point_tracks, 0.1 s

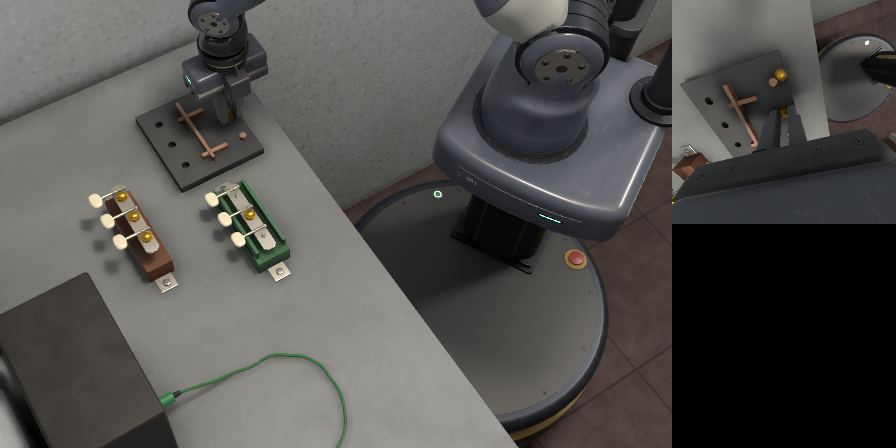R -158 -168 1350, -4 51 86, 84 -44 30, 13. Camera 1116, 4 -51 -86
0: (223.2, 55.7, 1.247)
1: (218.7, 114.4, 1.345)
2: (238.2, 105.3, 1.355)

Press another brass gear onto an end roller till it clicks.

0: (223.5, 54.5, 1.245)
1: (222.6, 111.6, 1.345)
2: (234.5, 106.1, 1.351)
